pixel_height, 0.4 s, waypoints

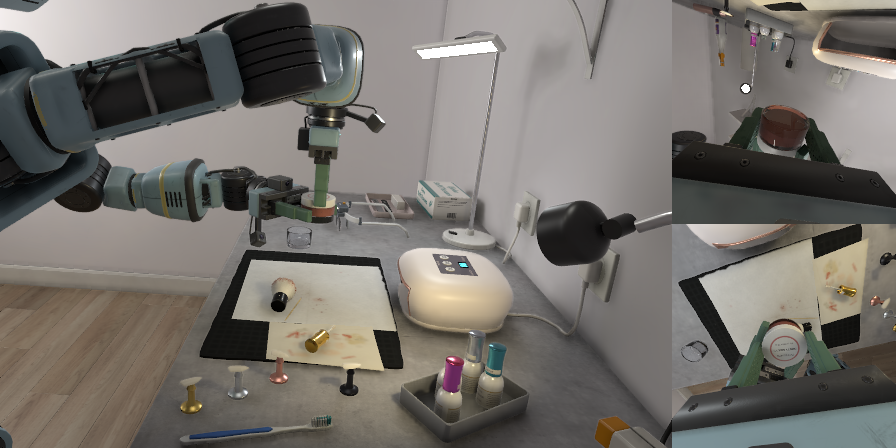R -9 230 914, 0 100 -1, -2 -1 -100, 58. L -12 261 913, 77 -1 -64, 64 0 77, 57. Camera 433, 2 29 96, 100 -7 0

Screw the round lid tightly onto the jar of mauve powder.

R320194203500509500491 L317211172500500500490
